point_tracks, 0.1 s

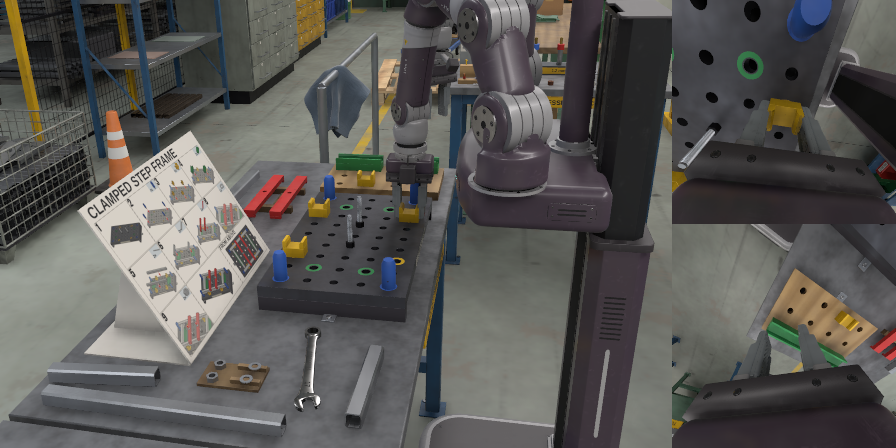R 244 -277 1752, 3 91 40, -87 22 -44, 40. L 158 -28 1520, 4 91 41, 97 6 -21, 41. Base. Camera 643, -3 -91 -40
0: (434.9, 62.1, 1.703)
1: (443.3, 109.1, 1.765)
2: (423.7, 112.8, 1.739)
10: (409.1, 156.7, 1.470)
11: (423.0, 210.6, 1.513)
12: (394.5, 209.0, 1.526)
base: (0.000, 0.000, 0.000)

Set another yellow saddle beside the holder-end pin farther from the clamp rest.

0: (433.0, 63.5, 1.704)
1: (441.7, 110.4, 1.765)
2: (421.7, 114.1, 1.739)
10: (409.2, 156.7, 1.471)
11: (426.3, 210.8, 1.512)
12: (391.3, 208.9, 1.528)
